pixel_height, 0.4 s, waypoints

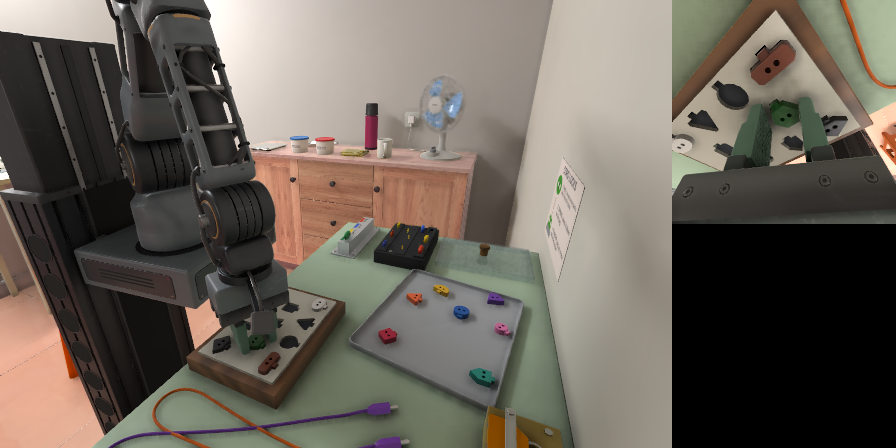R -124 329 379, 0 100 0, -83 0 -56, 30. Base. Camera 377, -1 39 92, 100 2 0

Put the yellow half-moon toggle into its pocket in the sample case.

R338294071500499500503 B500500500
